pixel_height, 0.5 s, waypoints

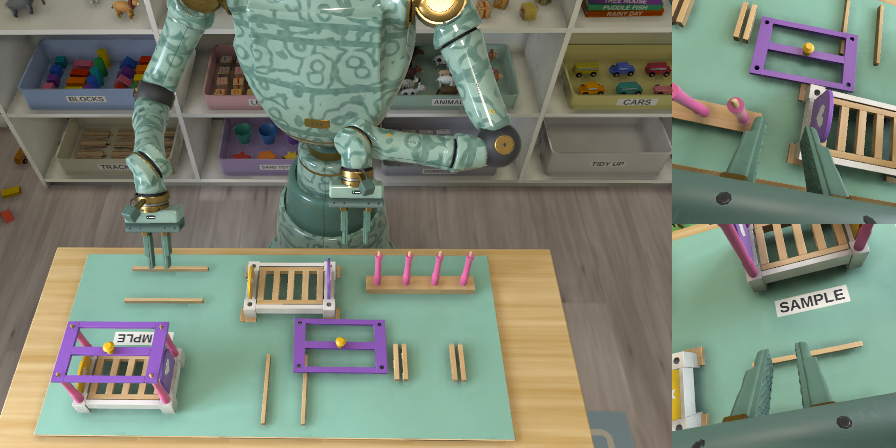R -392 1122 748, 0 82 -58, -100 1 1, 23. L 23 1105 794, -2 82 -57, -100 -1 1, 33. Base. Camera 1273, -1 80 60, 100 2 0

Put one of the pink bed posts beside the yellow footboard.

R159261150 L376244129502499499500 B500500500
